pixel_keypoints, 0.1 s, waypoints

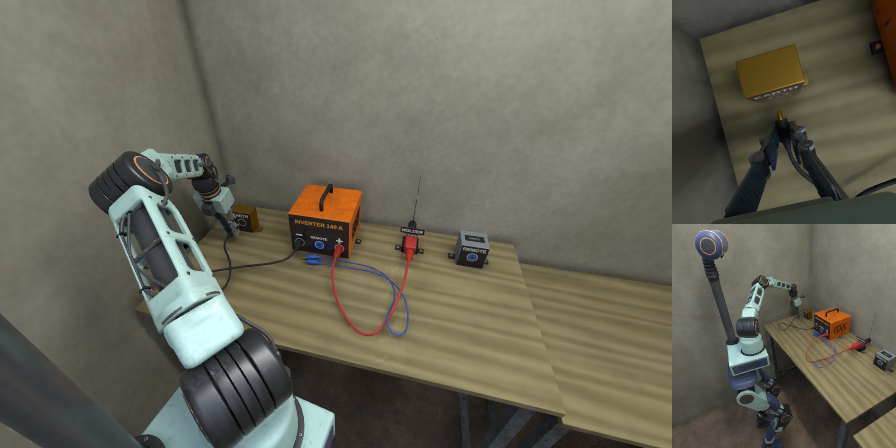R -363 20 1057, 8 64 76, 97 14 -22, 20. Base. Camera 700, -1 -80 -60

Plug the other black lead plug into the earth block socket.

R385469505395503502400504506 B500500500
